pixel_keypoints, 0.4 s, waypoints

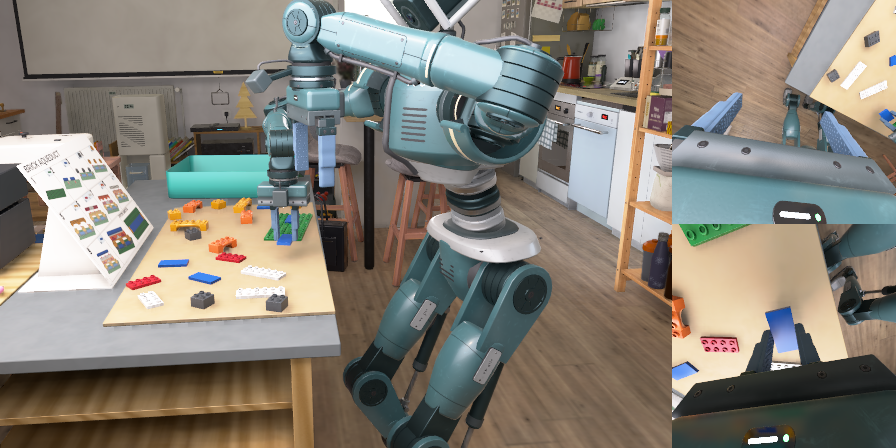R -114 25 1395, 2 96 28, 99 1 -13, 31. L -34 -80 910, 1 96 29, -34 -27 90, 110. Base. Camera 487, -2 -96 -29

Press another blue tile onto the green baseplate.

R444424595443495591450494595 L475295500464406500491431500 B500500500
